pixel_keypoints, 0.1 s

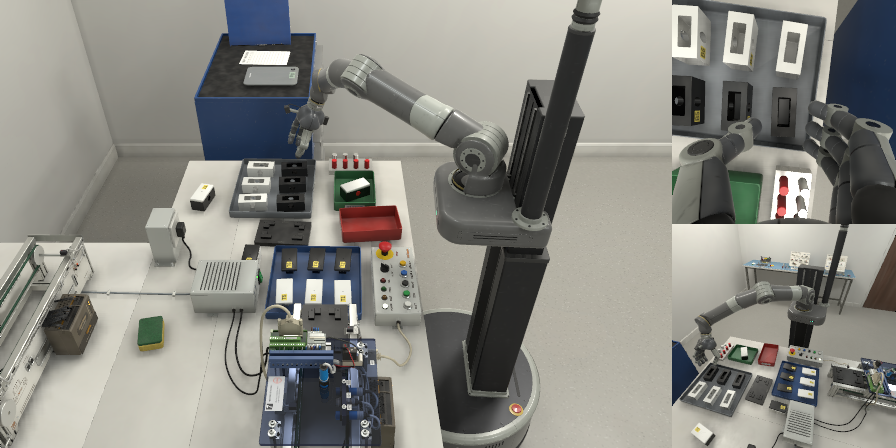R -139 -291 2126, -35 74 58, -6 -63 77, 59, tips 0 -43 176, 30 40 178, 0 40 178, -30 40 178. Base. Camera 1256, 0 -77 -64

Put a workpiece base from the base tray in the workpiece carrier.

R473345502462393504462378500t500500500i500500500m500500500r500500500 B500500500
